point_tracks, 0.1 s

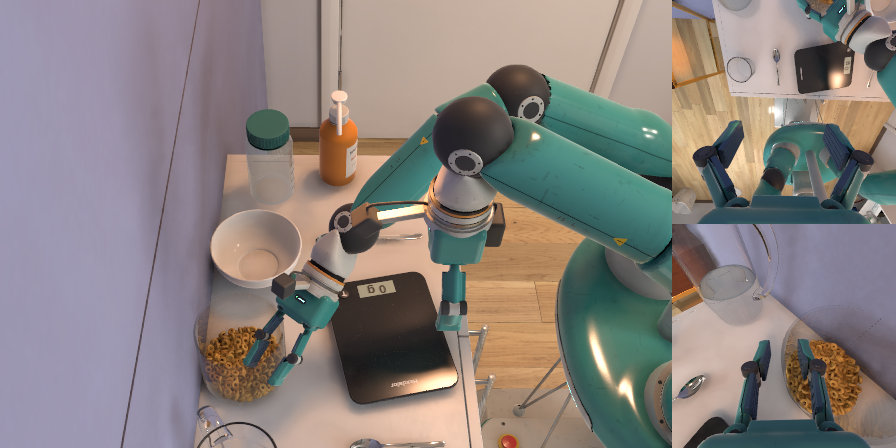R -99 202 1156, -54 84 2, -77 -50 40, 35. L 120 69 909, -1 63 77, 0 -77 63, 96. Camera 1114, 1 -64 -77
0: (310.5, 294.3, 1.154)
1: (279.6, 376.5, 1.145)
2: (251.1, 354.4, 1.167)
10: (455.8, 216.4, 0.816)
11: (438.0, 244.2, 0.946)
12: (446.9, 329.6, 0.872)

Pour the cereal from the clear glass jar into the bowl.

0: (310.4, 294.2, 1.154)
1: (279.4, 376.3, 1.145)
2: (250.9, 354.3, 1.167)
10: (455.8, 216.5, 0.816)
11: (437.9, 244.3, 0.946)
12: (446.8, 329.6, 0.872)
